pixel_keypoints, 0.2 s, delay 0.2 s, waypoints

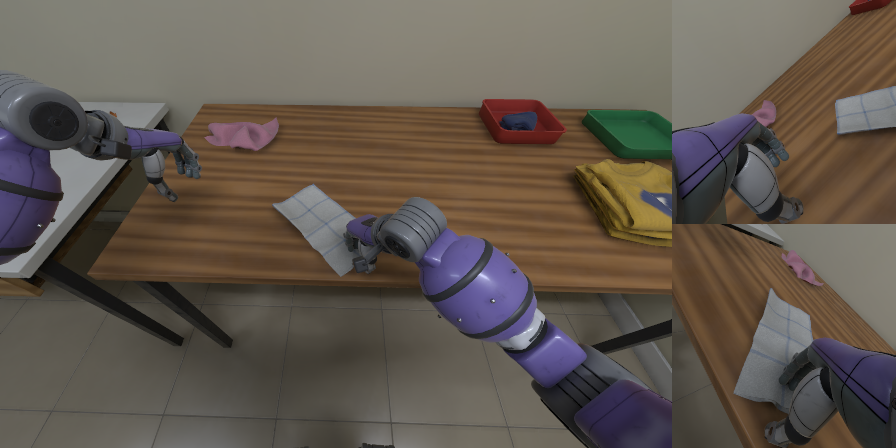R 53 71 567, 3 66 75, -43 -67 60, 50, tips 15 14 124, 22 79 126, 4 80 125, -13 80 122. L -294 -78 499, -1 62 78, -25 76 -60, 50, tips 15 -15 124, 21 -79 125, 4 -79 126, -13 -79 122. Base. Head 0 52. Camera 507, 0 -62 -78

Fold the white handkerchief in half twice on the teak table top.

R512504482515582475507538491t500500500i499500500m500499500 L312352501334457497359419504t500500500i500500500m500500500r500499500 B501500500 E500500
